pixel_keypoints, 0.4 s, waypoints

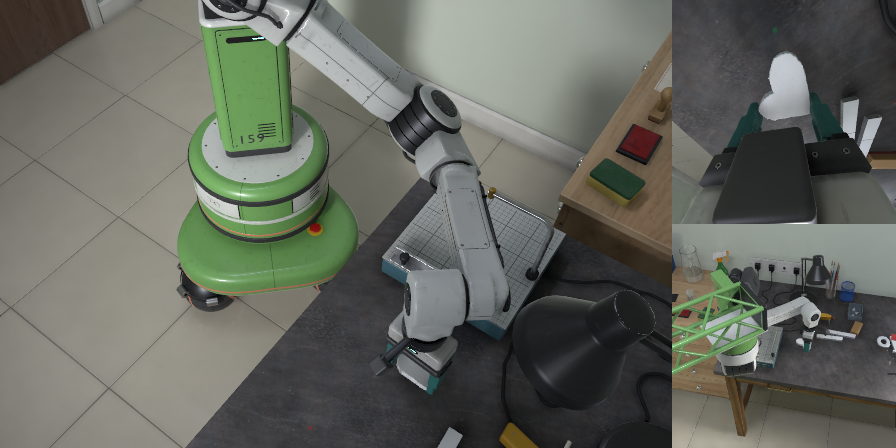R 127 236 1058, -2 61 79, 76 52 -38, 68. Camera 1029, 1 -61 -79

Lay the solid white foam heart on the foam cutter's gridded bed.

R587613474558645478597696475
